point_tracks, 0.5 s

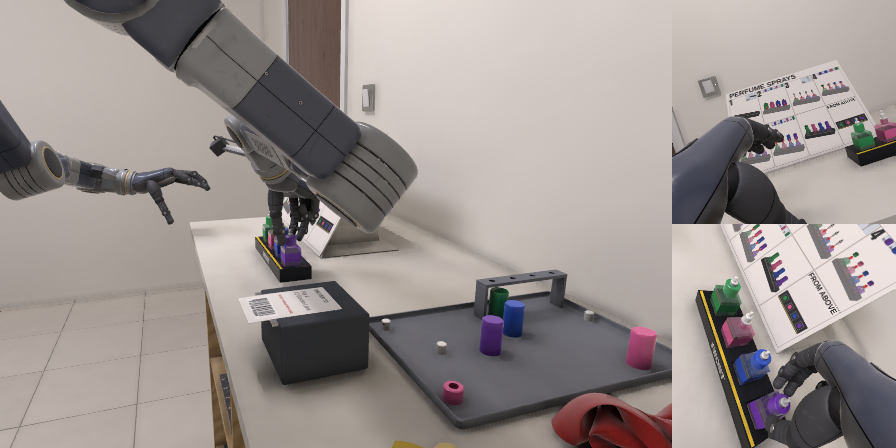R -89 22 874, -1 97 24, 50 -20 84, 28, tips 15 25 124, 24 68 125, 7 68 126, -10 41 65, -22 39 59. L -365 -53 1129, 73 69 1, -68 72 -16, 96, tips 15 12 123, 21 -106 124, 4 -106 125, -13 -107 122, -28 -104 102. Base. Camera 1149, 1 -97 -24
0: (287.3, 171.2, 0.846)
1: (280.6, 237.2, 0.854)
2: (295.5, 231.6, 0.895)
3: (0.015, 0.025, 0.124)
4: (0.024, 0.068, 0.125)
5: (0.007, 0.068, 0.126)
6: (-0.010, 0.041, 0.065)
7: (-0.022, 0.039, 0.059)
10: (150.4, 167.8, 1.128)
11: (168.7, 218.5, 1.120)
12: (203.2, 184.9, 1.139)
13: (0.015, 0.012, 0.123)
14: (0.021, -0.106, 0.124)
15: (0.004, -0.106, 0.125)
16: (-0.013, -0.107, 0.122)
17: (-0.028, -0.104, 0.102)
base: (0.000, 0.000, 0.000)

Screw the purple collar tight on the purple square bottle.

0: (287.4, 171.0, 0.846)
1: (283.5, 236.3, 0.859)
2: (292.4, 231.9, 0.891)
3: (0.015, 0.032, 0.124)
4: (0.024, 0.061, 0.125)
5: (0.007, 0.062, 0.125)
10: (150.4, 167.8, 1.129)
11: (168.6, 218.5, 1.120)
12: (203.2, 184.9, 1.139)
